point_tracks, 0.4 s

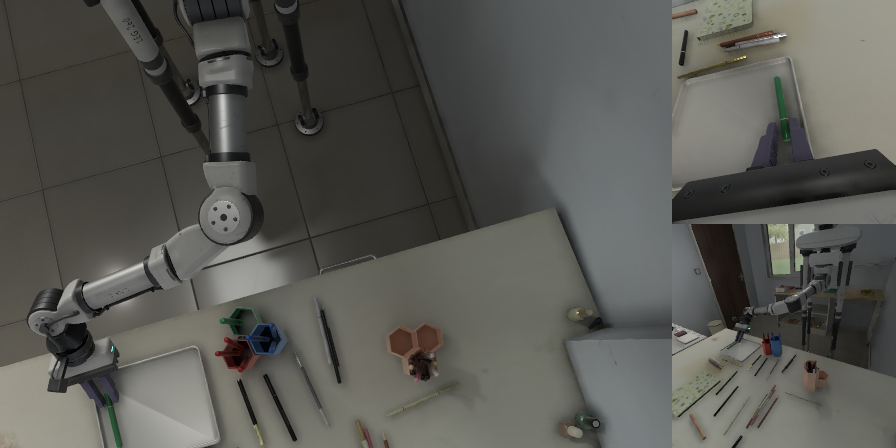R -438 332 1201, 23 81 55, -95 30 -5, 18. Camera 1258, -1 -19 -98
0: (77.6, 353.0, 1.136)
1: (115.4, 393.4, 1.202)
2: (96.3, 399.7, 1.200)

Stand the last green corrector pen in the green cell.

0: (78.0, 353.2, 1.138)
1: (111.3, 394.8, 1.204)
2: (101.2, 398.1, 1.203)
